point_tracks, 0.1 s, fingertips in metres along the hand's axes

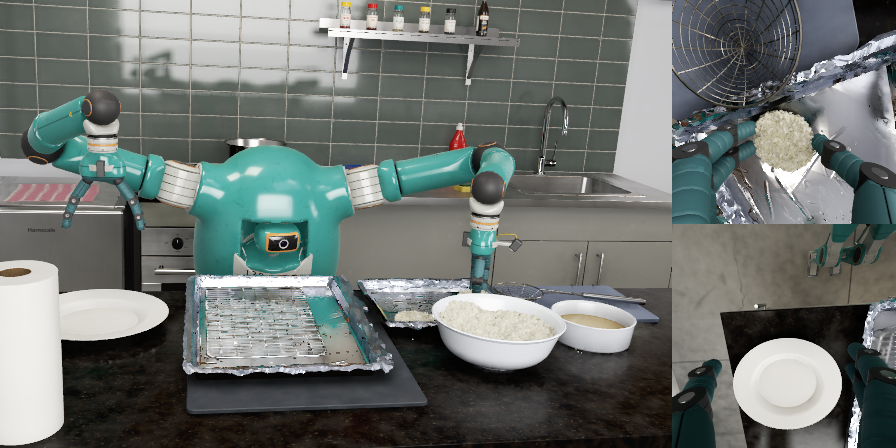R -478 -5 1551, -5 97 24, 98 1 18, 126, tips 0 -75 146, 12 74 147, -12 74 147. L 310 150 1652, -5 97 25, -24 23 -94, 55, tips 0 37 145, 12 -35 146, -12 -36 147. Camera 565, 5 -97 -24
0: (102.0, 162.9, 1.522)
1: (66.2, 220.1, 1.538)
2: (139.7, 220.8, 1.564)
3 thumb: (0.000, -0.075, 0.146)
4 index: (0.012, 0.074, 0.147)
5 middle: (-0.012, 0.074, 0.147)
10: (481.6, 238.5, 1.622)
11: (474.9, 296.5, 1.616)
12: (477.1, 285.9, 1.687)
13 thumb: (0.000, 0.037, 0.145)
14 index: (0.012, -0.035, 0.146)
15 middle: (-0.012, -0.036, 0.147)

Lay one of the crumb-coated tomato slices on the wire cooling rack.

0: (101.9, 162.9, 1.522)
1: (66.1, 220.1, 1.538)
2: (139.6, 220.7, 1.564)
10: (479.9, 224.6, 1.613)
11: (473.3, 281.8, 1.615)
12: (475.4, 273.8, 1.671)
13 thumb: (0.000, 0.034, 0.145)
14 index: (0.012, -0.032, 0.146)
15 middle: (-0.012, -0.033, 0.146)
